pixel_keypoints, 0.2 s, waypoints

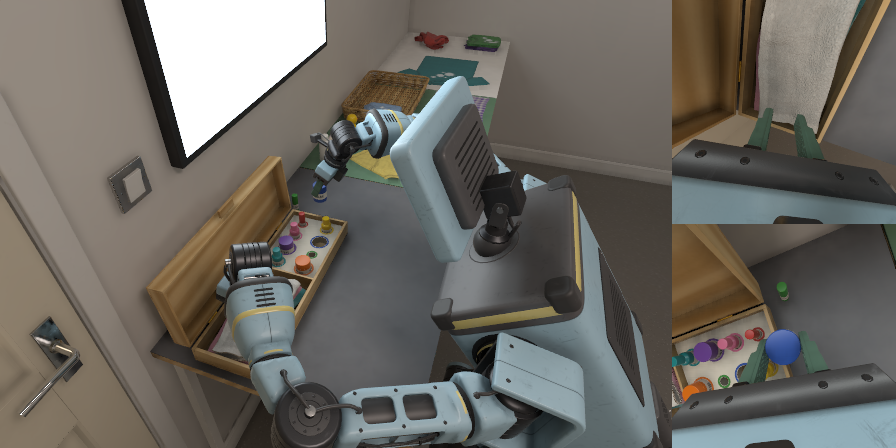R -49 -107 1325, -36 58 73, 46 -57 68, 41. L -204 213 970, -21 69 69, 91 39 -11, 31. Base. Camera 899, -2 -77 -64

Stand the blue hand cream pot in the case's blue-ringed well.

R498418470479468472487453469 L411595500 B500500500
